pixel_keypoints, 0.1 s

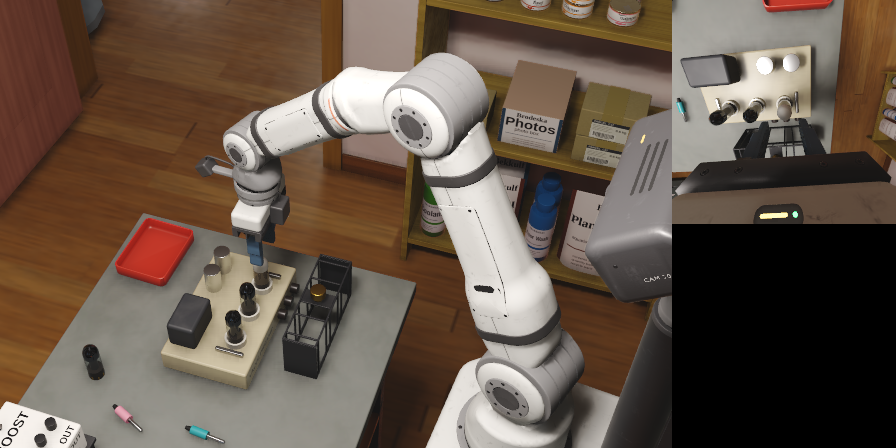R -118 36 1576, 0 70 72, 31 -68 66, 42. Base. Camera 2162, 0 -69 -73

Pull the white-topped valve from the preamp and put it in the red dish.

R419451502416551502430511502 B500500500
